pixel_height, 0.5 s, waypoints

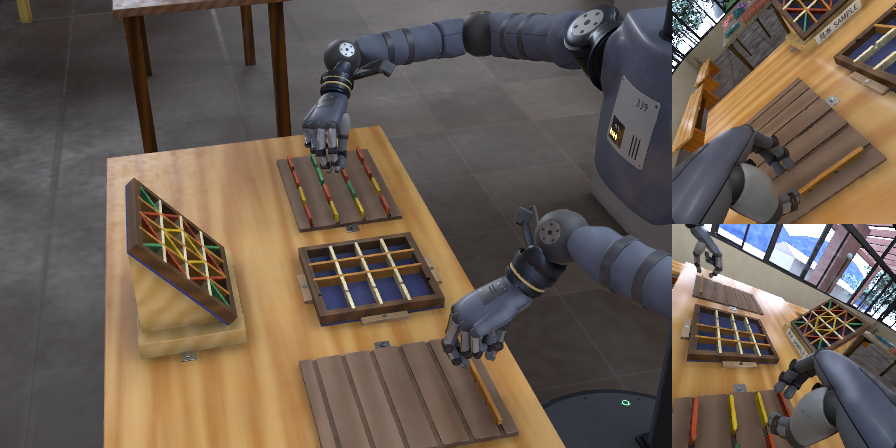R -26 833 1569, 7 94 -33, -41 -28 -87, 23, tips 15 28 124, 24 66 125, 6 67 125, -10 40 66, -22 39 59. L 174 863 1034, 0 100 0, 99 0 15, 24, tips 15 -27 124, 24 -66 125, 6 -66 125, -10 -40 66, -21 -39 60. Base. Camera 929, -2 53 85, 100 3 0

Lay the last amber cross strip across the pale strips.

R336163096500500500501t500500500i500500500m500500500l500500500 L483370049500488499501t500500501i500500500m500500501r500501499l500500500 B500500500
